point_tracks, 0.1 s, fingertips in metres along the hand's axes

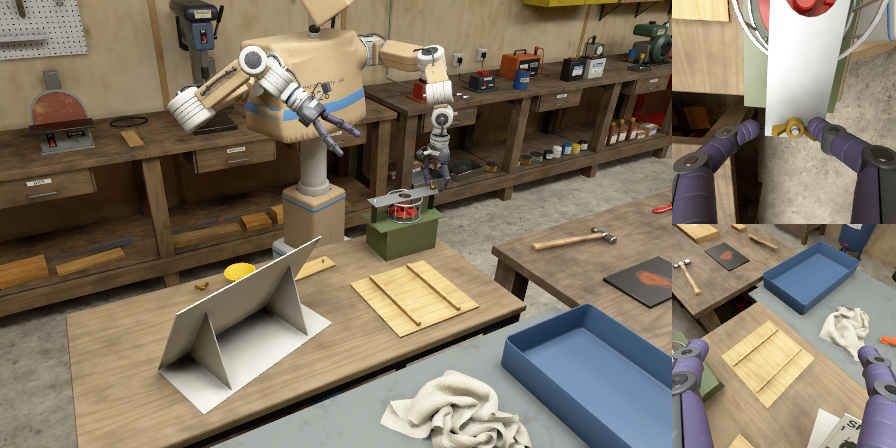R 28 -209 1279, 77 64 5, -32 46 -83, 126, tips 0 -74 146, 0 74 147. L 328 -131 1677, -1 87 49, -56 -42 72, 41, tips 0 29 146, 0 -29 146. Base. Camera 924, 1 -87 -49
0: (309.9, 110.2, 1.272)
1: (354.4, 132.1, 1.340)
2: (337.1, 150.5, 1.218)
3 thumb: (0.000, -0.074, 0.146)
4 index: (0.000, 0.074, 0.147)
10: (437.2, 150.1, 1.618)
11: (426.9, 180.7, 1.699)
12: (439.6, 187.2, 1.655)
13 thumb: (0.000, 0.029, 0.146)
14 index: (0.000, -0.029, 0.146)
base: (0.000, 0.000, 0.000)

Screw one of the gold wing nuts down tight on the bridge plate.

0: (310.0, 110.3, 1.272)
1: (354.5, 132.2, 1.339)
2: (337.1, 150.6, 1.218)
4 index: (0.000, 0.073, 0.147)
10: (438.1, 149.9, 1.620)
11: (427.4, 180.2, 1.703)
12: (440.8, 187.1, 1.657)
13 thumb: (0.000, 0.031, 0.146)
14 index: (0.000, -0.028, 0.146)
